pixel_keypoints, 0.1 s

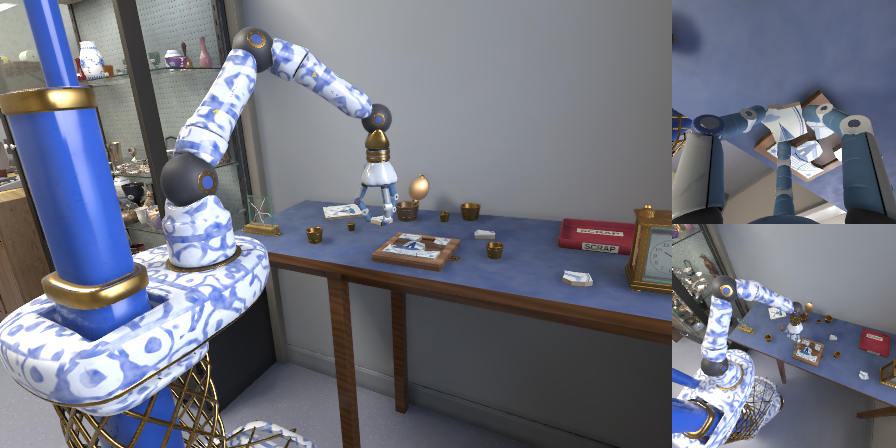R 118 -18 1070, 8 95 30, 96 2 -29, 48, tips 0 -32 146, 28 16 146, -27 16 146. Base. Camera 399, -8 -95 -31

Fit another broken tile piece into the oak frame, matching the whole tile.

R558426470550493476568496465t500503499i497498499m503498499 B500500500
